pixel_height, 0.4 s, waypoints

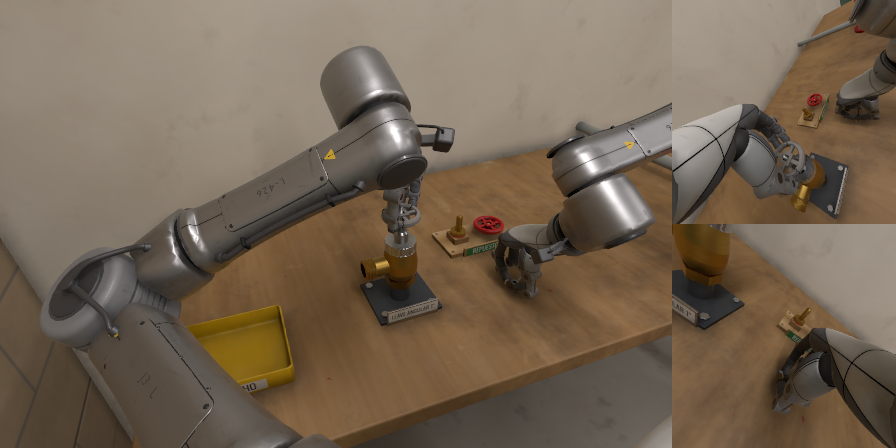R 272 502 531, 0 100 0, -31 0 95, 4, tips 18 38 123, 20 69 124, 7 49 68, -11 46 60. L 74 331 522, 0 100 0, -37 0 -93, 51, tips 13 -17 134, 26 -85 136, 7 -85 135, -11 -44 66. Base. Camera 510, -4 55 83, 100 7 0

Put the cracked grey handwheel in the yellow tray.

R517266047500500500513t498490500i498506500m500498511r500497510 L400208182500500500486t500490499i500506499m500505499r500498495 B500500500
